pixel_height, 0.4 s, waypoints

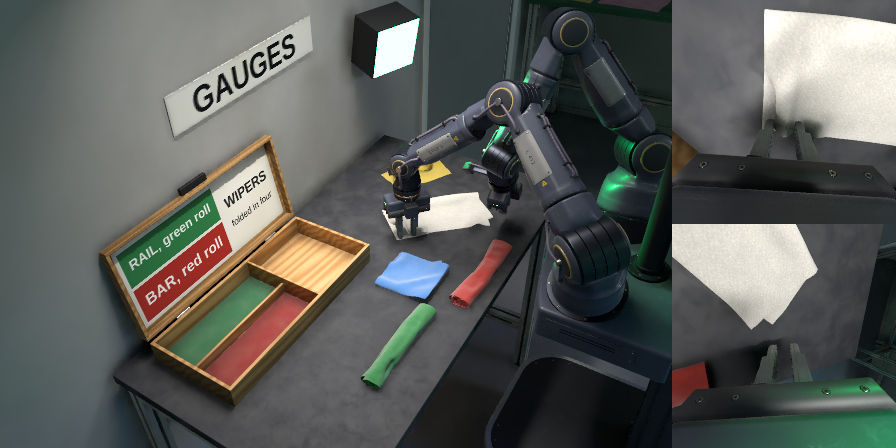R 376 1010 1331, 21 89 40, 43 -45 79, 17. L 117 1053 1296, 0 100 0, 97 0 24, 26. Base. Camera 1068, -4 62 79, 100 7 0

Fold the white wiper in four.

R504205057 L404228025500500500504 B500500500
